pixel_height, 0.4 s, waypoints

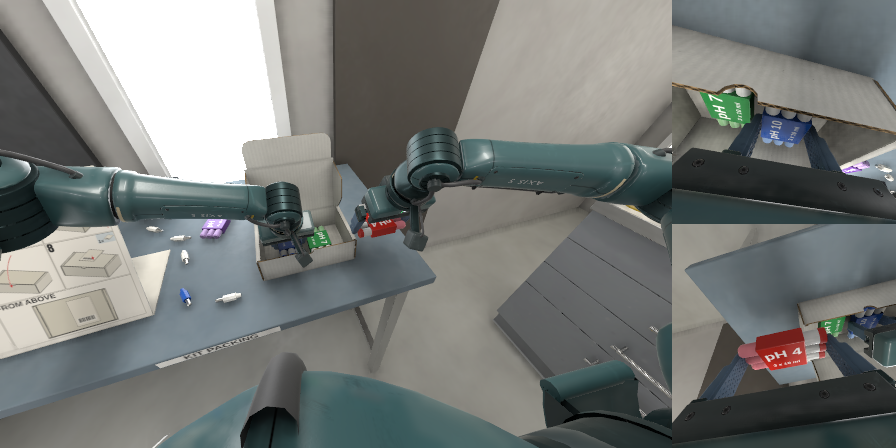R 93 313 360, -14 89 44, -95 -1 -30, 105. L -118 410 397, -14 89 44, -95 0 -30, 57. Base. Camera 448, 0 66 75, 100 0 0

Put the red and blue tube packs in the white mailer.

R379221135500500500496 L289245020501499500512 B500500500
